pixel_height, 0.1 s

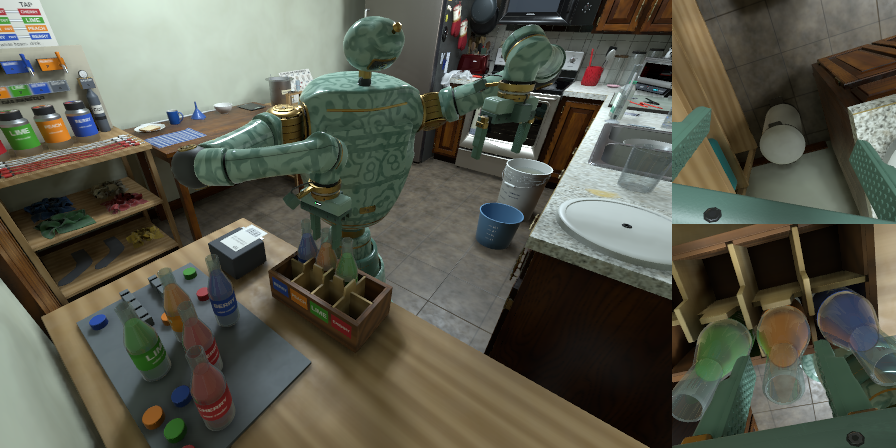R -24 437 598, 0 100 0, -78 0 62, 47. L 385 266 723, 0 100 0, 94 0 34, 110. Base. Camera 615, 0 55 83, 100 0 0

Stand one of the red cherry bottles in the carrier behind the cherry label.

R325230199500500500500 L496149349 B500500500
